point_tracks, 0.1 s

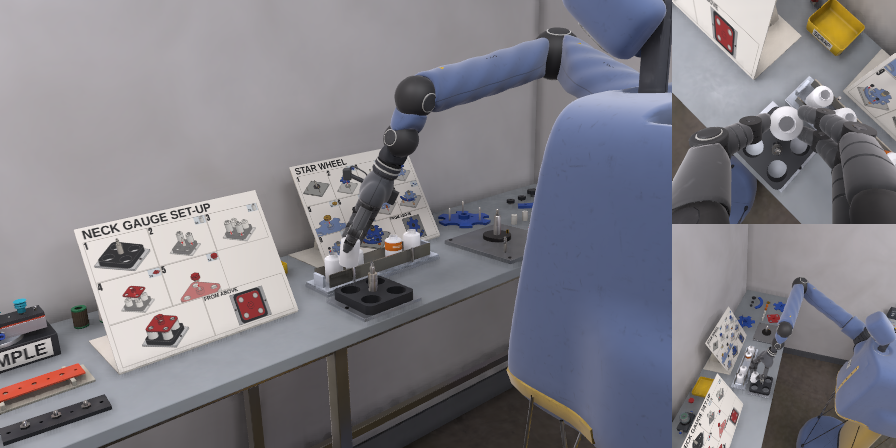R 36 36 1519, -40 83 40, 21 -34 92, 31, tips 0 -27 176, 15 27 178, -15 28 178. Base. Camera 629, -6 -96 -29
0: (372.3, 194.7, 1.471)
1: (348.4, 242.7, 1.495)
2: (352.6, 234.7, 1.542)
3: (0.000, -0.027, 0.176)
4: (0.015, 0.027, 0.178)
5: (-0.015, 0.028, 0.178)
base: (0.000, 0.000, 0.000)

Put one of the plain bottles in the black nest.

0: (371.9, 207.8, 1.471)
1: (348.3, 254.1, 1.502)
2: (351.6, 248.2, 1.536)
3: (0.000, -0.013, 0.171)
4: (0.015, 0.015, 0.175)
5: (-0.015, 0.016, 0.174)
